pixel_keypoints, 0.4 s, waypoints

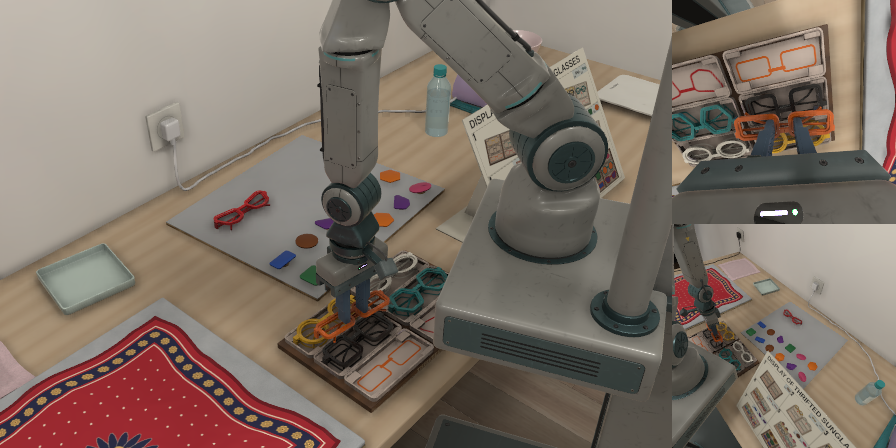R 28 140 1264, 2 81 59, -77 39 -50, 26. Base. Camera 1719, -2 -81 -59

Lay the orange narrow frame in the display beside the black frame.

R516540499521622494512631505 B440496573
